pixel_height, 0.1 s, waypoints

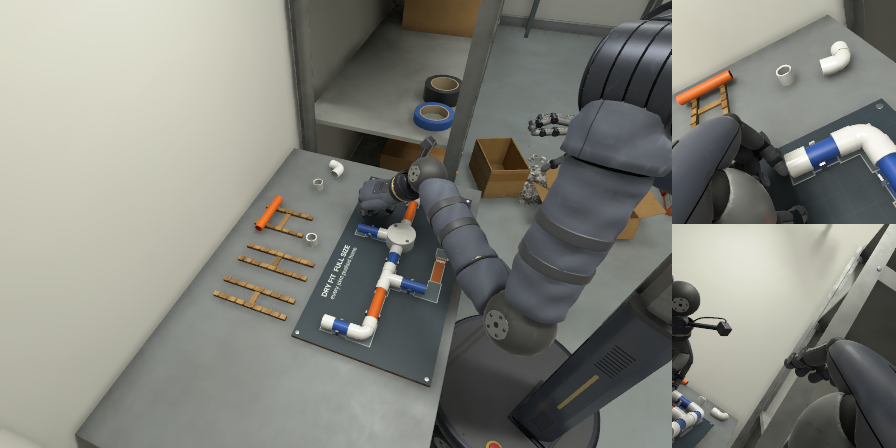R 466 548 735, -86 50 11, -50 -86 6, 96, tips 15 -12 123, 21 106 124, 4 106 125, -13 107 122, -28 104 102. L 92 669 669, 9 97 24, 94 0 -35, 18, tips 15 -24 124, 15 -70 126, 6 -44 74, -10 -41 66, -21 -39 60. Camera 700, -1 73 68, 100 1 0

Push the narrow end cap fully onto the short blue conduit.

R540149151500500500500t500500500i500500500m500500500r500500500l500500500 L376209033500502500499t500501500i501501500m500501500r500500500l500500499
